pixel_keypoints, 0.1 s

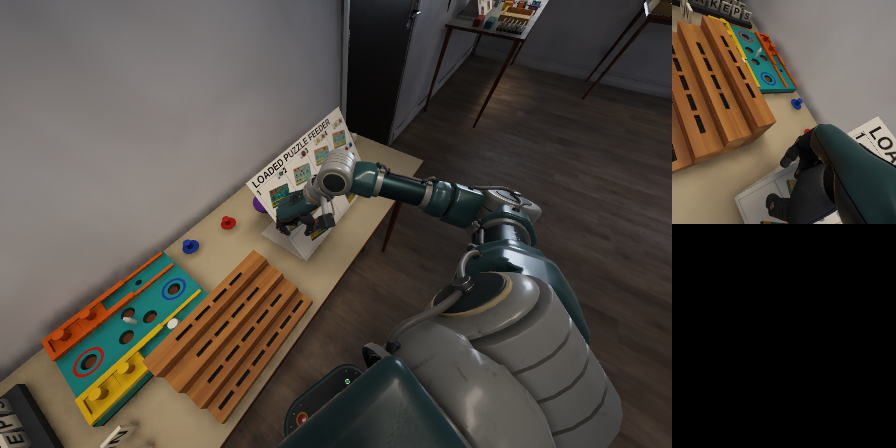R -101 20 628, 0 57 82, -100 -1 1, 21, tips 15 22 124, 15 72 125, 6 43 74, -10 41 66, -21 39 60. Base. Head -34 54. Camera 691, 0 -58 -82

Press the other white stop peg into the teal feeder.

R469455530480500525468499526t501500500i500500500m500500500r500500500l500500500 E501500
